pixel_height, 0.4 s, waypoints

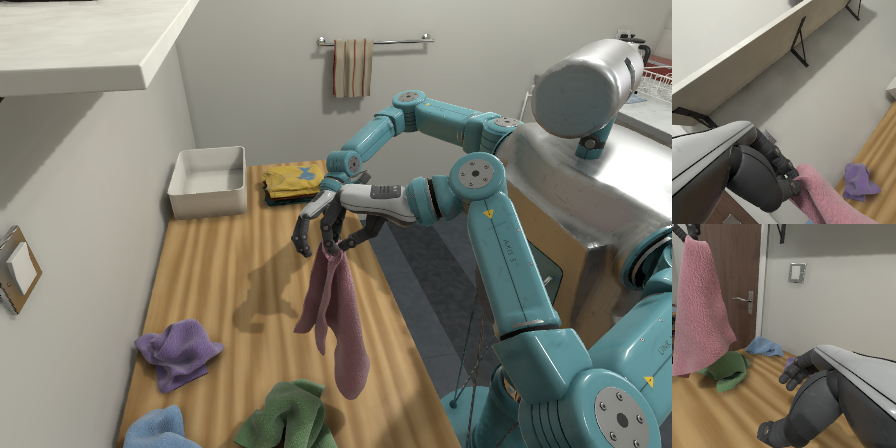R -32 589 766, 16 81 -57, -88 -14 -46, 56, tips 15 11 124, 21 83 125, 4 82 126. L -2 374 504, -50 87 6, 86 50 -11, 0, tips 15 -32 123, 21 -46 124, 4 -43 123. Base. Camera 772, 0 56 83, 100 0 0

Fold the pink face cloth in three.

R320247182500500500501t500500500i500500500m500500500 L333239398500500500500t505462481i496525485m502509494 B503439500
